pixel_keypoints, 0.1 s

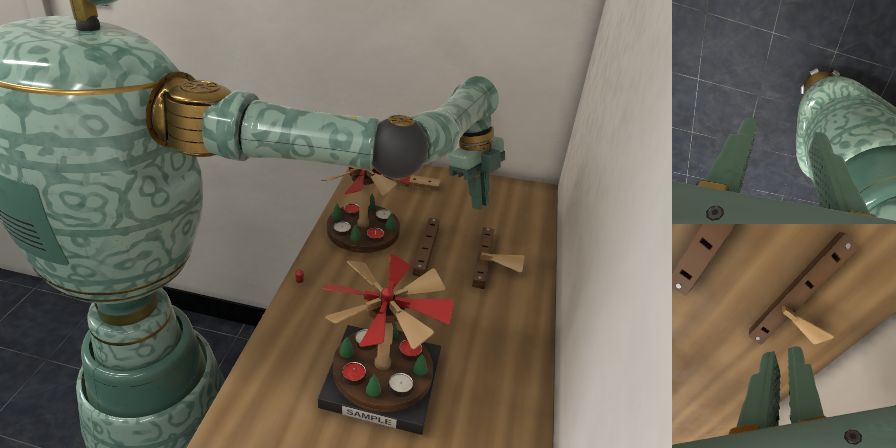R 291 -47 1204, 17 87 45, 78 -40 47, 9. L -696 -62 1506, 0 81 59, 97 15 -20, 44. Base. Camera 1631, 0 -81 -59

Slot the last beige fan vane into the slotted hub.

R642413513648498510655485516 L212400500 B500500500
